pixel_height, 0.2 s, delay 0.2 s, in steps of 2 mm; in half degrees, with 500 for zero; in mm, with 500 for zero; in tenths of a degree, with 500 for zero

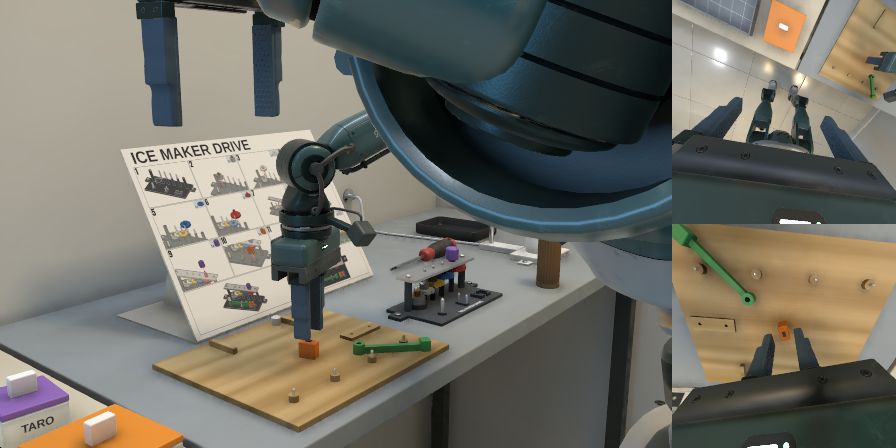R -38 323 879, 0 100 0, -39 0 -92, 28. L -89 26 564, 0 100 0, 51 0 86, 110. Base. Camera 1226, 0 21 98, 100 1 0

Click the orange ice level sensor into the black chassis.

R308339441 B500500500
